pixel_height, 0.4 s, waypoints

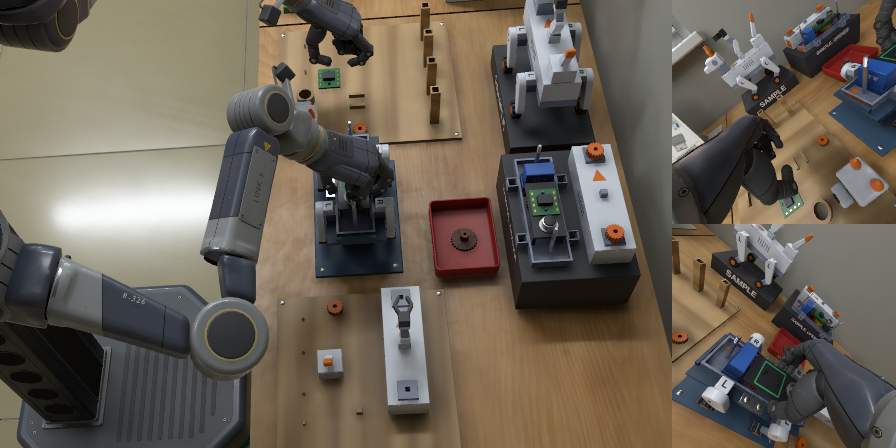R -46 1065 727, 0 100 0, 100 0 5, 47, tips 15 13 125, 23 75 125, 6 75 125, -10 41 59, -22 41 54. L -68 1086 989, 0 99 -13, -99 2 12, 15, tips 17 -26 106, 17 -69 108, 6 -43 74, -10 -40 66, -21 -39 59. Base. Camera 1181, -6 85 53, 100 7 0

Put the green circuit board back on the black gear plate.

R353179137500499500510t500497500i500507500m500508500r500500502l500499503 L328064042513485496499t500500500i500500500m500500500r500500500l500500500 B500500500
